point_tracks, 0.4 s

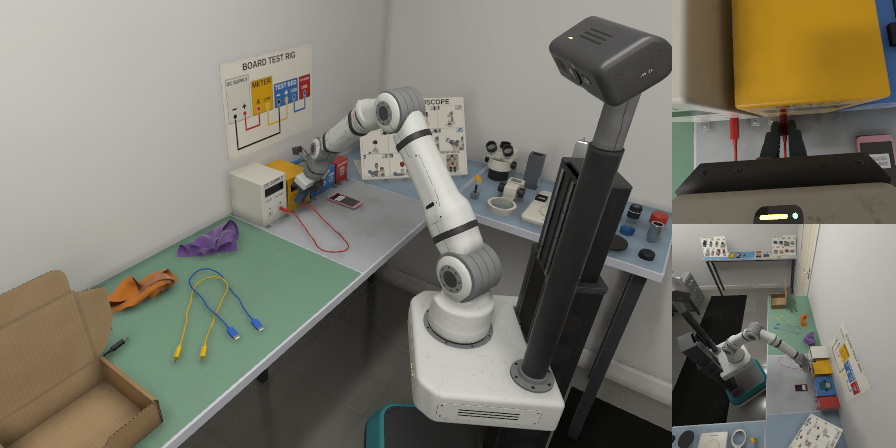R -119 -82 1601, -37 63 68, 59 -41 70, 11. Base. Camera 800, 2 -86 -51
0: (311.5, 172.9, 1.519)
1: (296.2, 200.1, 1.590)
2: (302.1, 196.6, 1.612)
base: (0.000, 0.000, 0.000)

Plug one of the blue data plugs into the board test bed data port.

0: (311.3, 172.7, 1.520)
1: (294.5, 201.0, 1.584)
2: (303.6, 195.7, 1.618)
